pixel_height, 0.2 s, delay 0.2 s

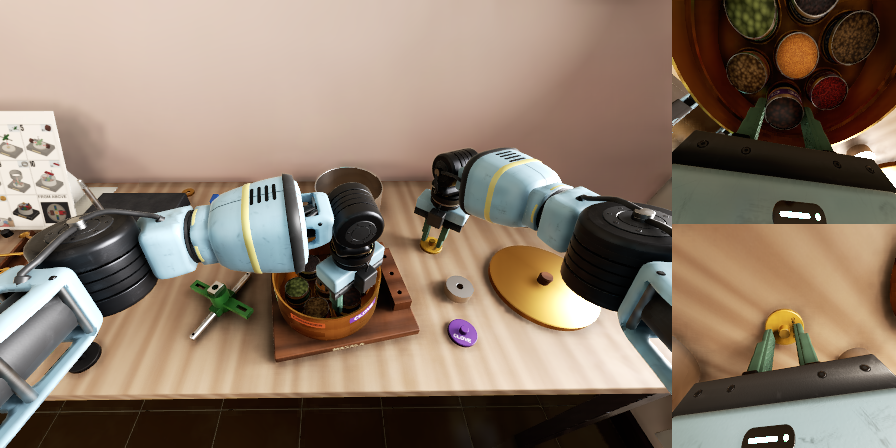R 243 527 492, 0 100 0, 79 -1 -61, 28. L 24 476 295, -1 100 0, 75 1 66, 48. Base. Head 0 44. Camera 554, 0 69 72, 100 0 0

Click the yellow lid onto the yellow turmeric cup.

R431239022500500500479 L347303054500500500490 B500500500 E500500
